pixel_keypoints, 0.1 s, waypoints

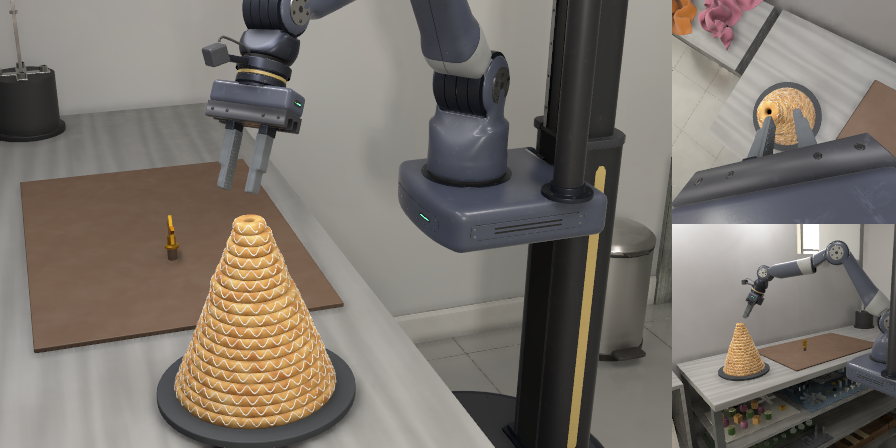R -120 -52 1247, -20 98 -7, -91 -16 38, 28. Base. Camera 725, 0 -92 -39

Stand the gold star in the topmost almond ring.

R405285545406422548375417544 B500499500
